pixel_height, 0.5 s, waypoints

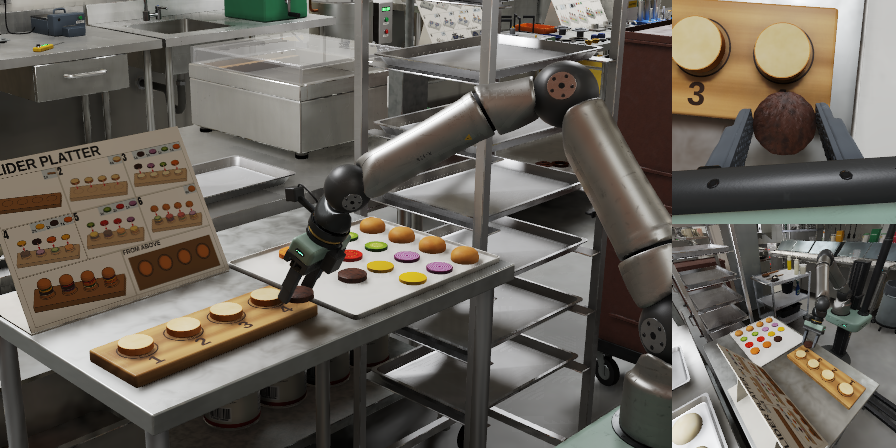R -68 662 1598, -39 88 27, 58 0 82, 55. Camera 725, 0 32 95, 100 0 0

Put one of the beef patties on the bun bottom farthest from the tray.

R187310070500494500498
